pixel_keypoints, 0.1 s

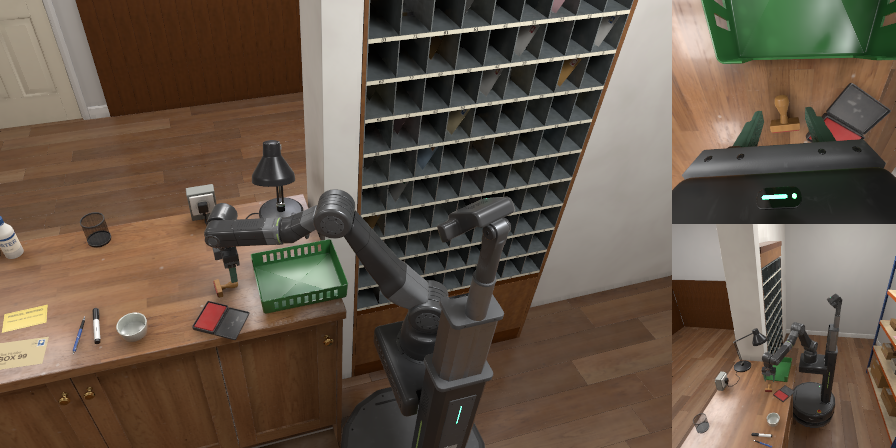R -334 152 1801, 0 75 67, 33 63 -71, 60. Camera 1385, 0 -75 -66

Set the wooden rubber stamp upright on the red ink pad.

R392531503394559501398582505
